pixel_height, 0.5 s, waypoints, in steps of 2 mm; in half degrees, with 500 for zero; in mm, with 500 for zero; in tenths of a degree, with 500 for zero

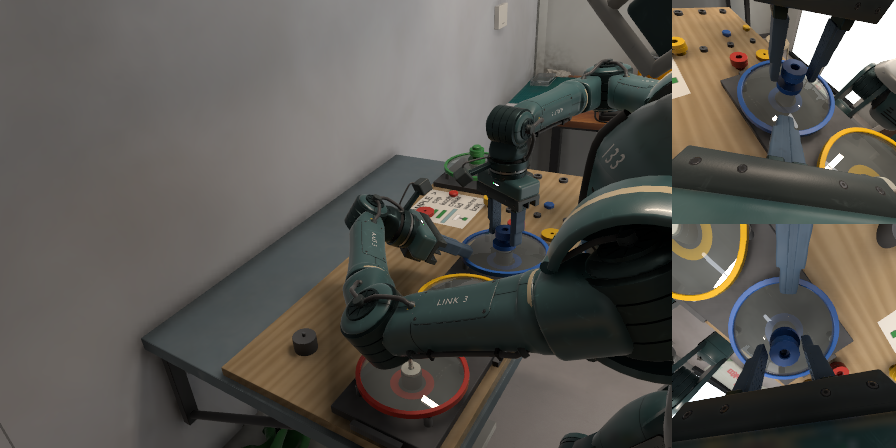R 252 534 877, 0 100 0, -43 0 90, 46. L 175 558 866, 84 52 14, 16 1 -99, 0. Base. Camera 1478, -6 48 88, 99 12 0

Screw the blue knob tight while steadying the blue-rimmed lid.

R504231472500507500455 L463255454498500503500 B500500500
